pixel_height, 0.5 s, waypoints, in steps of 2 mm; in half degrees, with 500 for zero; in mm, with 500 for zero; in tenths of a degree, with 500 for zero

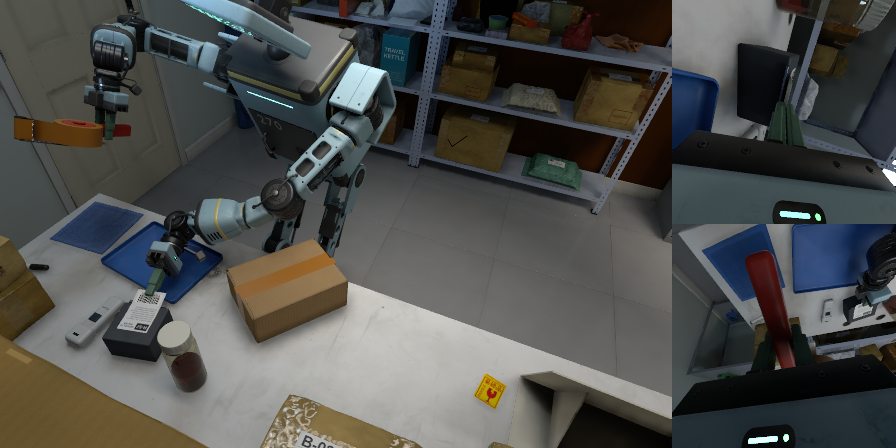R -634 634 1063, -19 89 -42, 92 1 -40, 22. L -455 882 705, -16 22 -96, -4 -97 -22, 0. Base. Camera 1729, 2 67 74, 100 -2 0

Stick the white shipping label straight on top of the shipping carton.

R103132548499500500478 L157267456483510503500 B500500500
